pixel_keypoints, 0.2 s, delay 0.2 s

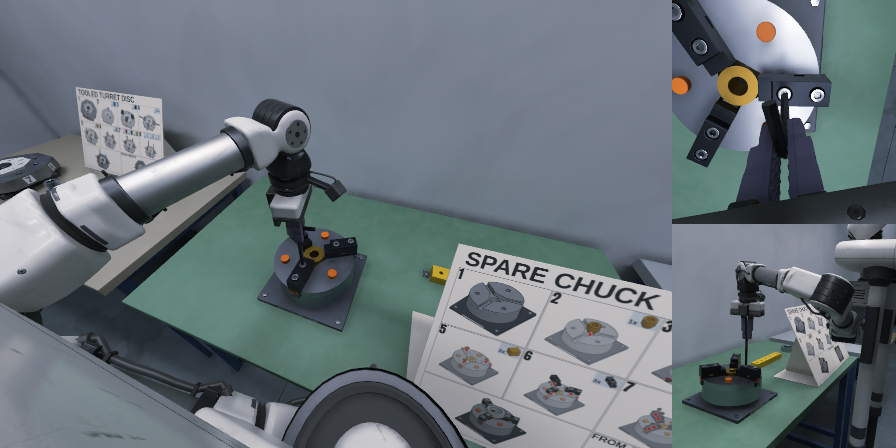R -78 21 480, 0 72 70, -12 69 -71, 8. Base. Camera 613, 0 -72 -70

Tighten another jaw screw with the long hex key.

R456446511463509503463519515 B500500500
